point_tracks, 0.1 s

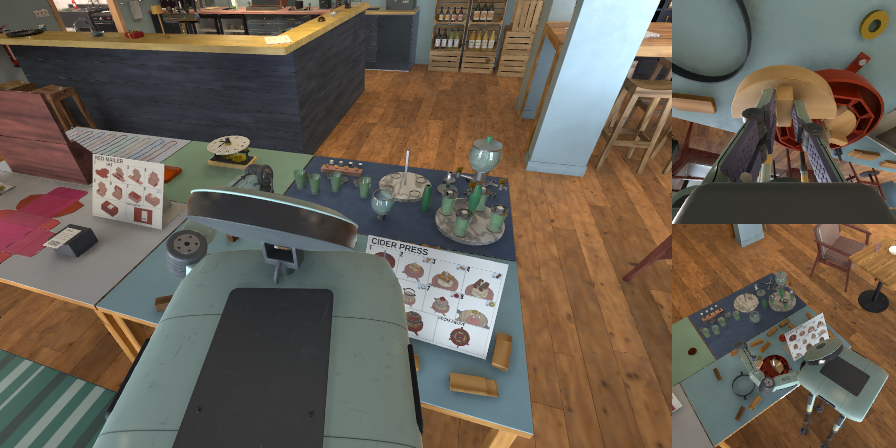R -222 73 1210, 10 93 34, 98 -14 10, 17. Base. Camera 952, -4 -79 -62
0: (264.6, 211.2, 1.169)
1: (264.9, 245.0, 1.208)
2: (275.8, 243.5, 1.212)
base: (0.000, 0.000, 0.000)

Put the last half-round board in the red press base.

0: (263.6, 214.6, 1.150)
1: (269.0, 248.5, 1.189)
2: (275.0, 246.9, 1.194)
